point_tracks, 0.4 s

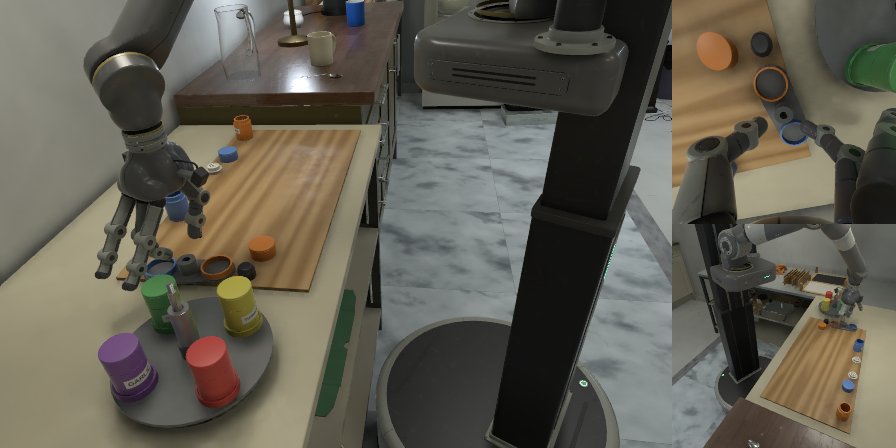R -268 25 799, 8 82 57, -50 52 -69, 43, tips 0 -34 176, 30 123 158, 0 32 178, -30 125 157. Base. Camera 533, -8 -82 -56
0: (157.6, 176.0, 0.731)
1: (191.4, 227.9, 0.821)
2: (164.0, 248.1, 0.777)
3: (0.000, -0.034, 0.176)
4: (0.030, 0.123, 0.158)
5: (0.000, 0.032, 0.178)
6: (-0.030, 0.125, 0.157)
base: (0.000, 0.000, 0.000)

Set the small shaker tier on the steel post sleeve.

0: (160.1, 183.4, 0.739)
1: (193.3, 233.9, 0.829)
2: (166.2, 254.4, 0.785)
3: (0.000, -0.035, 0.176)
4: (0.030, 0.126, 0.157)
6: (-0.030, 0.124, 0.157)
